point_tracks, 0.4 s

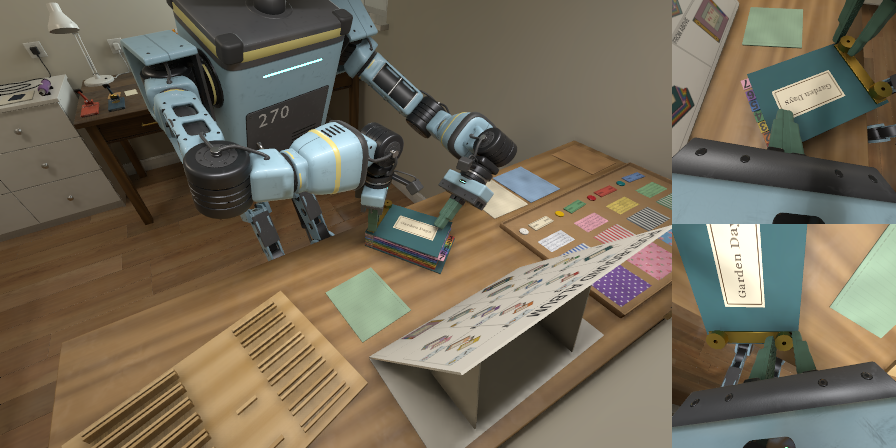R 92 -6 767, 3 73 69, -27 67 -70, 24. L 254 -3 764, -53 83 20, -45 -47 76, 0. Base. Camera 600, -3 -73 -69
0: (375.9, 180.3, 0.685)
1: (374.4, 214.9, 0.782)
2: (371.2, 226.8, 0.752)
10: (470.2, 179.7, 0.740)
11: (436.9, 220.0, 0.772)
12: (442.7, 223.9, 0.757)
base: (0.000, 0.000, 0.000)

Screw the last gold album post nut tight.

0: (376.2, 180.1, 0.685)
1: (376.5, 219.5, 0.770)
2: (369.2, 221.6, 0.765)
10: (469.8, 180.7, 0.742)
11: (436.7, 220.9, 0.774)
12: (442.5, 224.8, 0.759)
